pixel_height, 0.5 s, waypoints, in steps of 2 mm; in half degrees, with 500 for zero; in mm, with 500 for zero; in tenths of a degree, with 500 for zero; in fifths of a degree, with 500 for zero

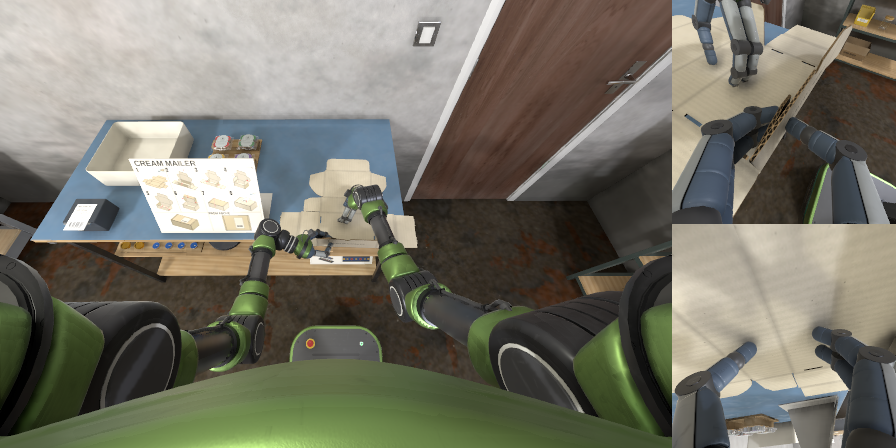R 34 875 525, -37 93 2, -18 -5 -98, 62, tips 0 -39 144, 12 38 146, -12 42 147. L -25 853 376, 77 53 37, 43 0 -90, 6, tips 0 10 140, 12 -11 143, -12 -16 144. Base. Head 0 62. Camera 1696, 0 88 47, 100 0 0

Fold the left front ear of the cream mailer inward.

R343212407498500500507t500496502i500504501m500500500 L328241422500500500494t500496501i500509498m500512498 B500500500
